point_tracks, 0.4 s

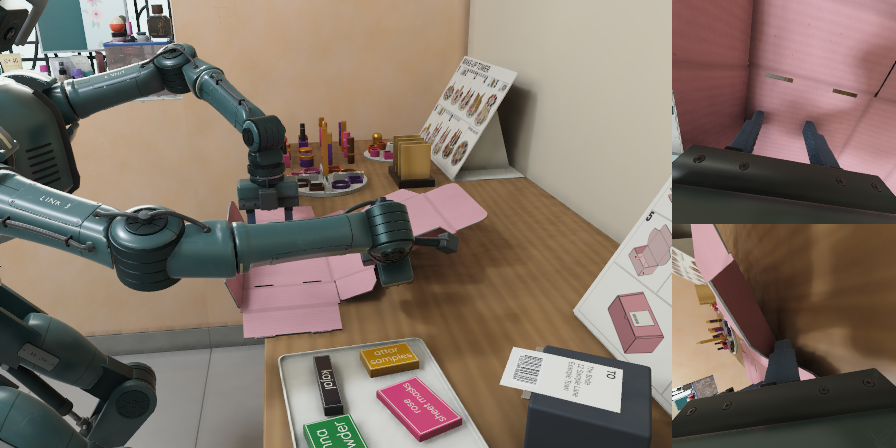R 92 62 987, 11 27 96, 19 94 -29, 0. L -124 31 1153, 3 93 36, 99 -7 10, 55. Base. Camera 1259, -3 -93 -36
0: (388.5, 243.7, 0.872)
1: (389.3, 255.0, 0.990)
2: (391.9, 266.6, 0.984)
10: (266.3, 179.6, 1.110)
11: (290.4, 237.7, 1.157)
12: (251.2, 240.6, 1.150)
base: (0.000, 0.000, 0.000)

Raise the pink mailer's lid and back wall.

0: (381.4, 227.8, 0.849)
1: (372.6, 232.1, 0.969)
2: (373.4, 244.4, 0.966)
10: (267.2, 186.7, 1.115)
11: (290.2, 244.5, 1.162)
12: (251.2, 246.8, 1.155)
